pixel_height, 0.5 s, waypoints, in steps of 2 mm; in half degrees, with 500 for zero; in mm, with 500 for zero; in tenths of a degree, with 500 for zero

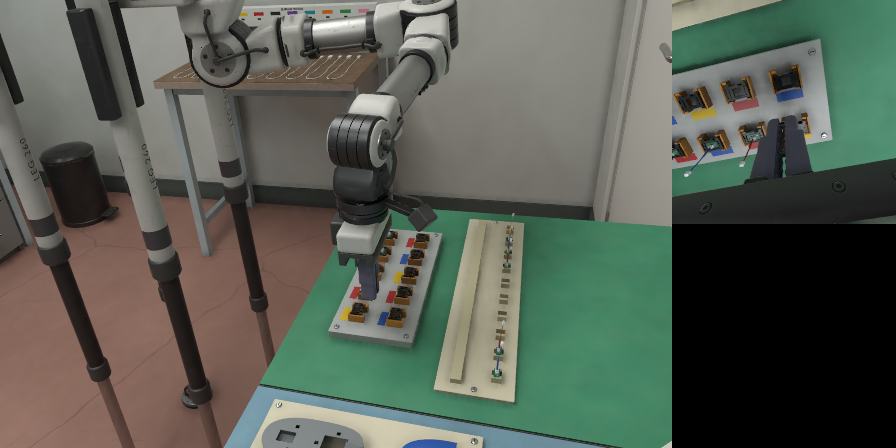R 9 490 665, 1 100 0, -29 0 -96, 5. Base. Camera 1346, -4 50 87, 100 8 0

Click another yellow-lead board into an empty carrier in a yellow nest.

R355291427500500500495 B500500500
